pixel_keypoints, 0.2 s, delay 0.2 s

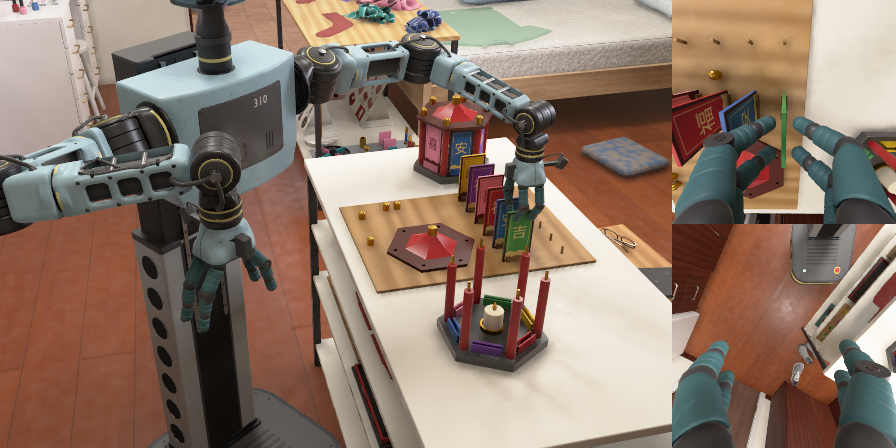R -156 108 1117, 1 86 51, 68 -39 63, 112, tips 19 -66 131, 19 66 131, -19 66 131, -19 -66 131. L 410 -27 1675, 1 86 51, 21 50 -84, 16, tips 19 17 131, 19 -16 131, -19 -16 131, -19 16 131. Base. Camera 979, -1 -86 -51

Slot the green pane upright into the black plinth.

R386504500359639500426579500 L690410502685486504681478499t500493498i500511496m500511496r500490496 B500500500
